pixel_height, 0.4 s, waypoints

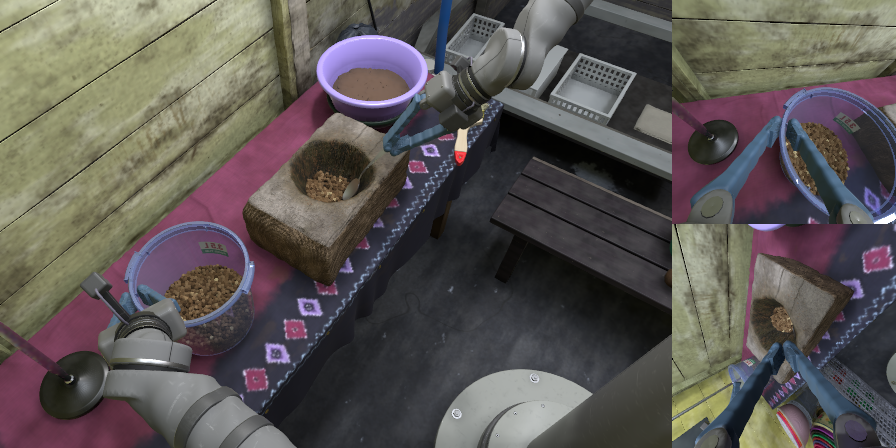R 89 662 647, -67 74 2, 74 67 1, 0. L -320 691 353, -42 61 67, 85 0 53, 9. Camera 850, -2 81 58, 100 2 0

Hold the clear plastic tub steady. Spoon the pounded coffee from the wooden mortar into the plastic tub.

R389155160500500515499 L137299159500500501491
